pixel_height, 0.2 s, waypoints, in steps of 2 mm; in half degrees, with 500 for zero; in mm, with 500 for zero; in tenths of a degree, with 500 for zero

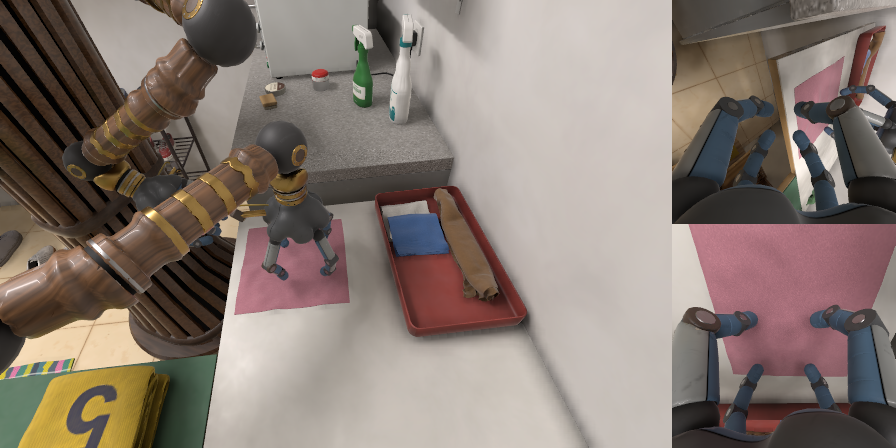R -102 558 422, -1 100 0, 64 0 77, 105, tips 0 -62 179, 62 0 179, 0 62 179, -63 0 179. L -334 558 517, 72 69 -7, 56 -52 65, 47, tips 0 33 179, 33 0 179, 0 -33 179, -33 0 179. Base. Camera 1419, -4 74 68, 100 5 0

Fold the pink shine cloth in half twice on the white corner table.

R298256431500500500499t500501500i499500500m500500500r500500500 L213228429500495498502t500501500r500500500 B500500500
